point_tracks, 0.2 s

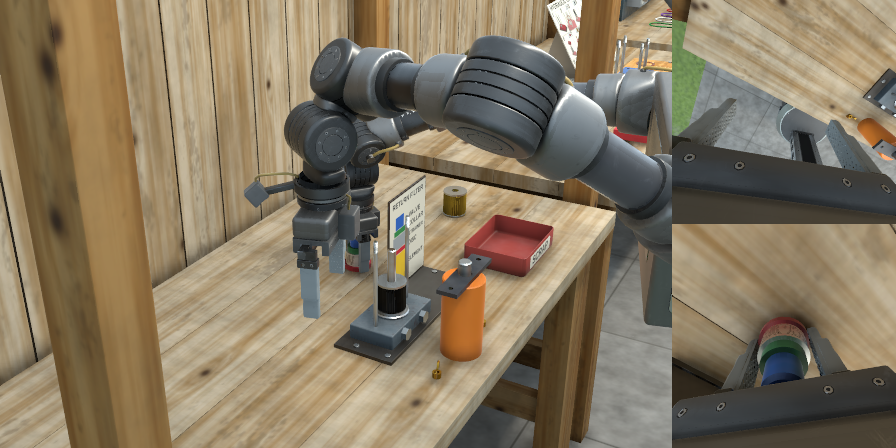R 47 76 1892, 2 90 43, -36 -40 84, 57. L -14 80 1165, 2 90 43, 26 -42 87, 110. Base. Camera 905, -2 -90 -43
0: (356.5, 207.4, 1.841)
1: (363.9, 266.5, 1.860)
2: (350.2, 251.1, 1.925)
10: (321.5, 200.9, 1.113)
11: (337.0, 261.5, 1.222)
12: (309.7, 309.3, 1.109)
base: (0.000, 0.000, 0.000)

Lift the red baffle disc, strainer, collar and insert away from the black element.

0: (356.7, 209.7, 1.842)
1: (363.1, 267.6, 1.865)
2: (351.1, 254.1, 1.921)
10: (322.0, 200.6, 1.113)
11: (337.4, 261.3, 1.221)
12: (310.2, 309.1, 1.108)
